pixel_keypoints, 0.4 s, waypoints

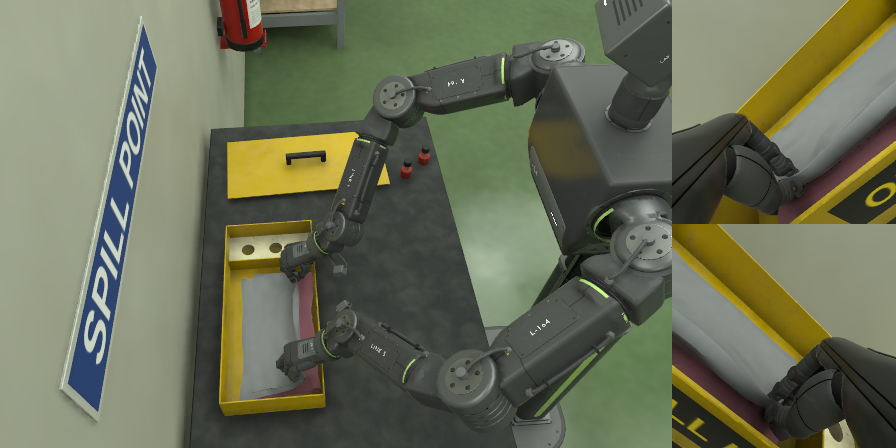R -102 127 1288, -13 60 79, -99 -1 -16, 0, tips 13 28 104, 19 38 104, 2 38 105, -11 38 102, -24 40 92. L -83 298 1161, -13 61 78, 99 1 15, 7, tips 13 -28 104, 17 -39 105, 3 -54 104, -11 -41 103, -24 -43 91. Base. Camera 1152, 1 -60 -80

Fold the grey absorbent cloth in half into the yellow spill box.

R460535500461578500453579500t501510497i498496498m501500499r500503500l500502500 L465670501465707501456707501t501489497i500505498m500499500r500498500l500498501 B500500500
